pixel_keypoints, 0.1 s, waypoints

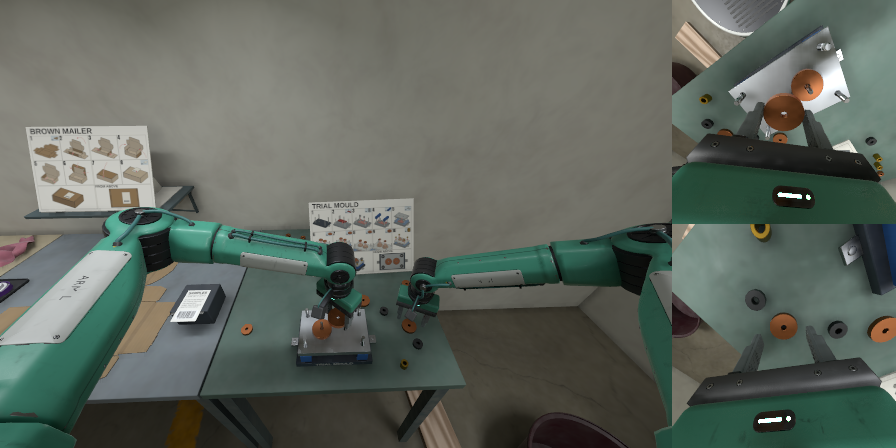R 240 301 715, 1 81 59, -93 -21 31, 63. L 6 253 616, -1 81 59, -78 -38 50, 57. Base. Camera 716, 0 -81 -59

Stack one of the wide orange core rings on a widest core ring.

R581604501587646501561633502 L511595518500626512518646520 B500500500
